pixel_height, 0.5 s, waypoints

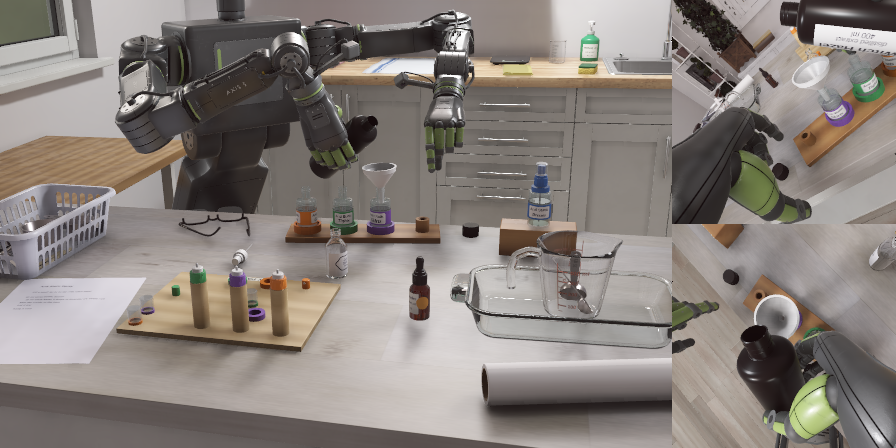R 11 343 1479, 30 54 79, 22 77 -60, 48, tips 15 16 124, 21 79 125, 4 80 125, -12 77 122, -28 76 109. L 183 397 1501, -5 98 -21, 24 21 95, 53, tips 15 0 124, 15 -93 125, 6 -43 74, -10 -40 66, -21 -40 59. Base. Camera 512, -1 32 95, 100 3 0

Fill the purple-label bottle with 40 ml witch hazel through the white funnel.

R345143167503500503485t503548481i499473493m500484495r501493499l500500500 L434164115t500500500i500500500m500500500r500500500l500500500 B500500500
